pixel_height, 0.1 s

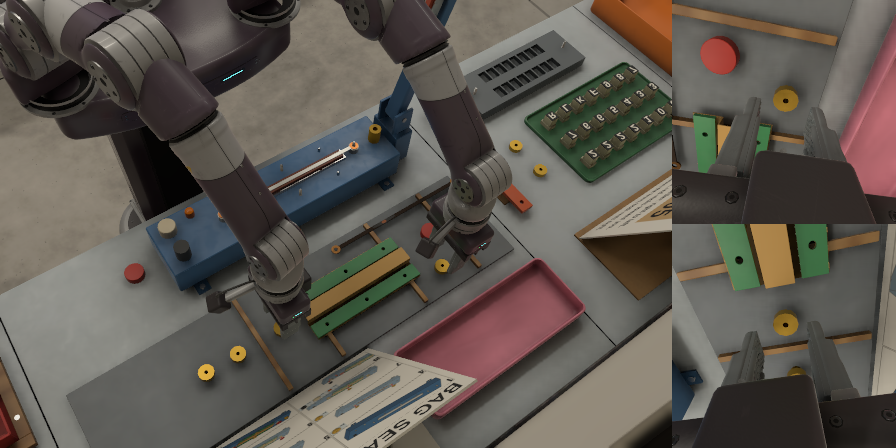R -44 913 374, -1 100 0, 56 0 -83, 40. L 227 914 492, -1 100 1, 56 1 -83, 40. Base. Camera 973, 4 86 51, 100 -5 0

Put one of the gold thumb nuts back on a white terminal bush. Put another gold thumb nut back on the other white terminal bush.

R281321039500490500500 L444259040500511499500 B500500500
